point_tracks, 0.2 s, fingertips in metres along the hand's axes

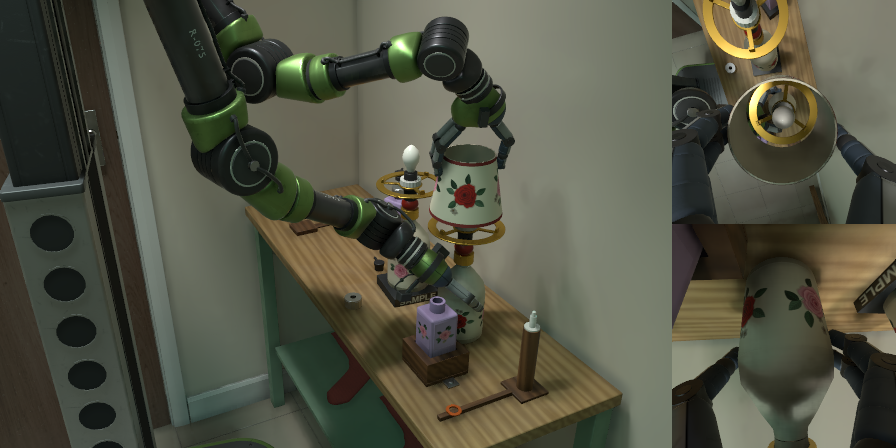R 245 138 1280, 61 50 61, -48 -38 79, 84, tips 0 -50 145, 12 51 146, -12 51 146. L 240 -109 1160, 1 75 66, 100 -5 5, 97, tips 0 56 146, 12 -57 147, -12 -58 147. Base. Camera 792, -3 -90 -44
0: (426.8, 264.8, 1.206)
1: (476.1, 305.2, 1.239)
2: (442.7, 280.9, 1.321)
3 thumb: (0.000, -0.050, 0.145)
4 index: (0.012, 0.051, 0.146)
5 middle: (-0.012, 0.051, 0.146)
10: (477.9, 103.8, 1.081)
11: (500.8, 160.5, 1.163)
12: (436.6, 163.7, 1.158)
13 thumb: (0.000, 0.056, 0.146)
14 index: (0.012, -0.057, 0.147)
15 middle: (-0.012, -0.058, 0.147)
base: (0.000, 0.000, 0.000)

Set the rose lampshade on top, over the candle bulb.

0: (427.0, 265.1, 1.206)
1: (473.6, 303.5, 1.244)
2: (445.0, 282.6, 1.315)
3 thumb: (0.000, -0.021, 0.142)
4 index: (0.012, 0.026, 0.145)
5 middle: (-0.012, 0.028, 0.145)
10: (479.1, 106.6, 1.083)
11: (497.1, 163.0, 1.166)
12: (441.5, 166.3, 1.159)
13 thumb: (0.000, 0.048, 0.147)
14 index: (0.012, -0.051, 0.148)
15 middle: (-0.012, -0.049, 0.148)
